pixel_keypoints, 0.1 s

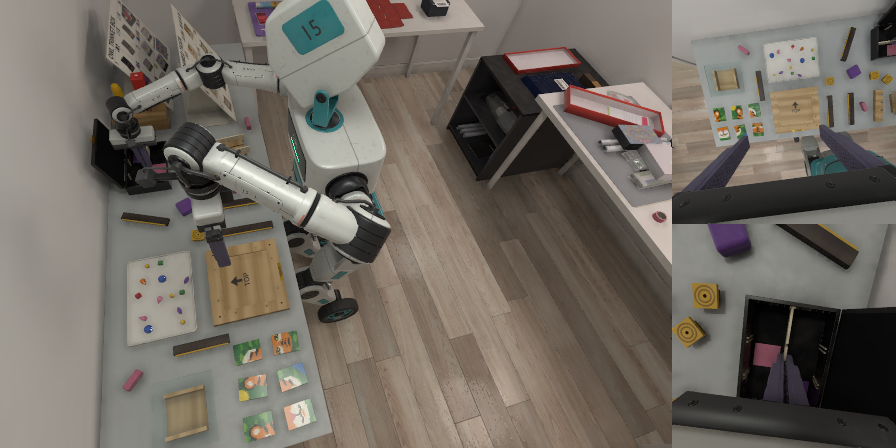R -680 -211 1325, -10 52 85, -96 18 -23, 3. L -247 18 776, -10 51 85, -28 -84 47, 128. Base. Camera 1121, 10 -51 -85

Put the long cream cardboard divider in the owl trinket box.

R300377500319410502306413498 L373463500 B500500500
